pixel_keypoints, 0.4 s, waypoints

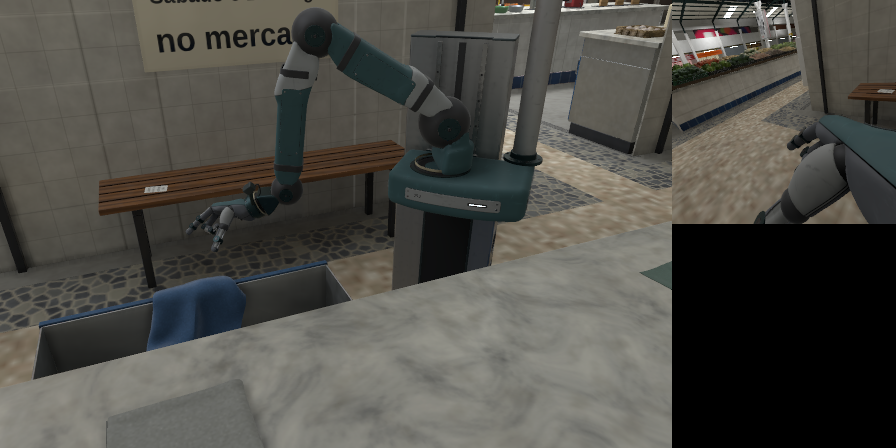R -320 35 1222, -58 78 -23, -69 -33 64, 72, tips 15 -12 123, 15 106 123, 6 44 74. Camera 1392, -1 -89 -46

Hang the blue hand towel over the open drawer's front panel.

done
